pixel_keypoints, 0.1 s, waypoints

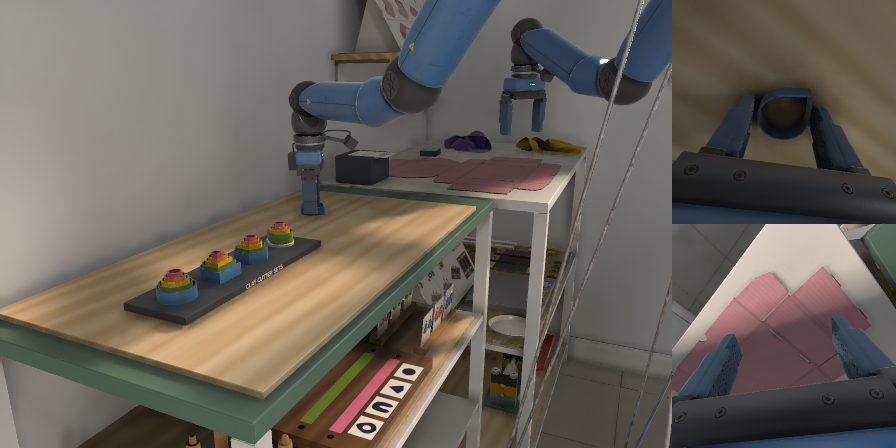R 462 -238 1438, 2 96 28, -89 15 -43, 94. L -52 -42 1252, 2 96 28, -6 28 -96, 60. Base. Camera 335, -2 -96 -28

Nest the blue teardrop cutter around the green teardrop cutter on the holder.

R686282500 L473389501473477506476466496 B500500500
